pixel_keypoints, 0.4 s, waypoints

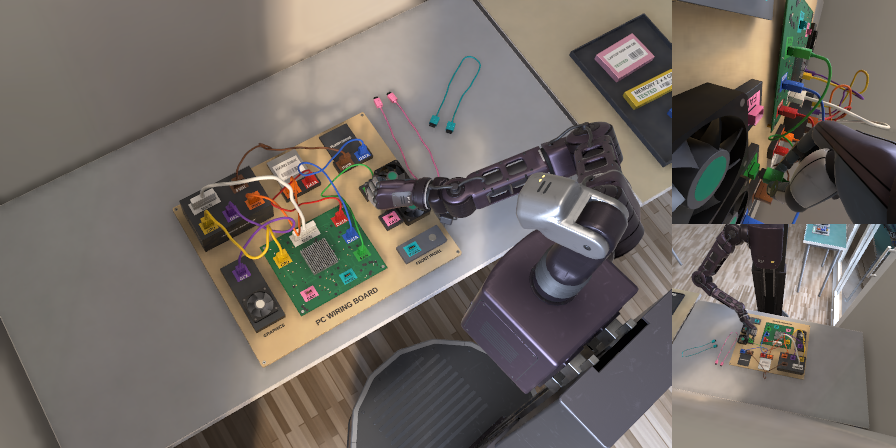R 76 -84 1707, -47 -48 75, -86 42 -27, 3, tips 13 27 104, 13 48 105, 6 38 53, -9 36 47, -18 35 42. Base. Camera 1583, 3 -40 -92

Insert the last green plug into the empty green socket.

R565481505539439504532444505t502519493i504482491m500500501r500500500l500500500 B500500500
